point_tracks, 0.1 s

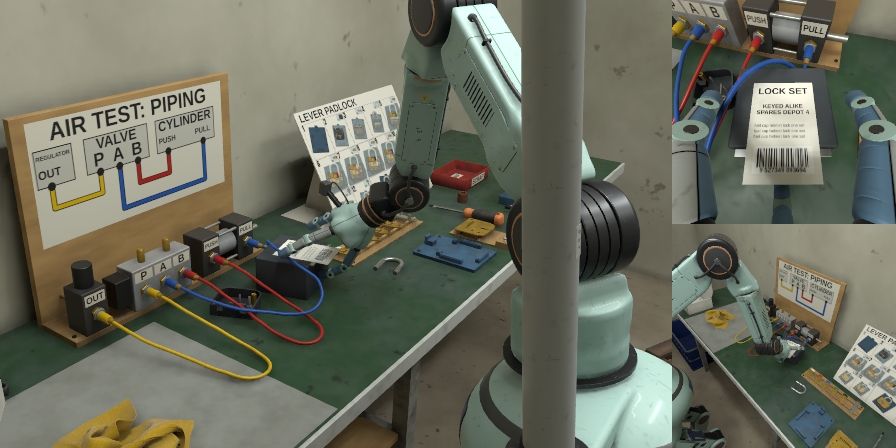R -46 60 1385, -71 51 49, 60 8 79, 120, tips 0 -82 147, 70 41 147, -37 17 151. Base. Camera 676, 2 -92 -40
0: (355.5, 222.2, 1.326)
1: (288.2, 252.0, 1.329)
2: (333.0, 254.9, 1.440)
3: (0.000, -0.082, 0.147)
4: (0.070, 0.041, 0.147)
5: (-0.037, 0.017, 0.151)
base: (0.000, 0.000, 0.000)

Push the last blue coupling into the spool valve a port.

0: (363.4, 219.8, 1.318)
1: (291.5, 248.8, 1.312)
2: (342.9, 252.8, 1.441)
3: (0.000, -0.080, 0.147)
4: (0.070, 0.040, 0.147)
5: (-0.079, 0.046, 0.141)
